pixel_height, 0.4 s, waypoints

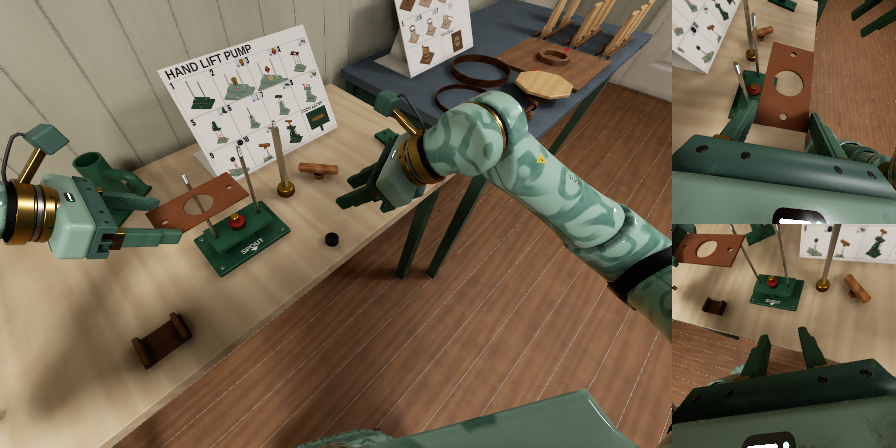R 24 348 339, -65 71 27, 39 0 92, 40. L -258 339 273, 54 69 48, 67 -1 -74, 71. Base. Head -12 52. Camera 583, 0 79 62, 100 0 0

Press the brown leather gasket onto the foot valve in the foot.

R350190235500500500500 L168160284500500500490
